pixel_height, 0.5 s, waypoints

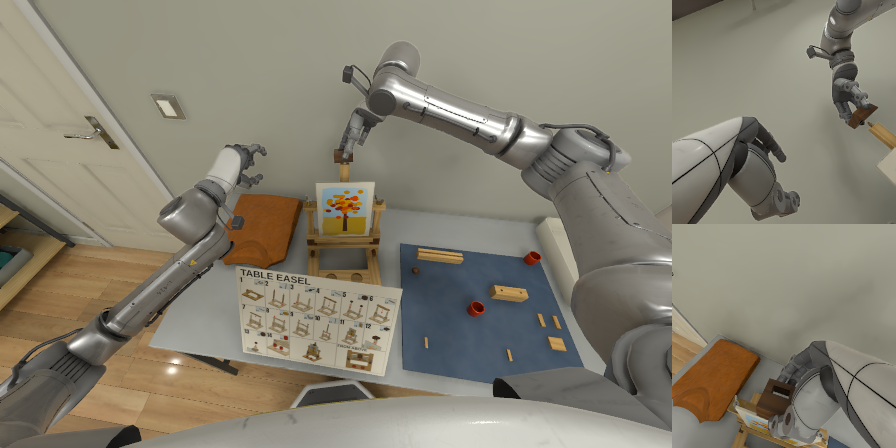R 25 400 563, -40 85 -33, 3 37 93, 42, tips 13 20 134, 25 78 135, 7 78 135, -11 47 60. L -194 407 514, 30 60 75, -20 80 -56, 28, tips 14 -20 134, 16 -82 135, 7 -47 80, -11 -44 71. Base. Camera 825, 0 79 62, 100 0 0

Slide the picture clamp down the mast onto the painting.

R344156409500496496485t499517496i500493499m500493498r500500500 L260164418500500500499t500501500i500500500m500500500r500500500 B500500500
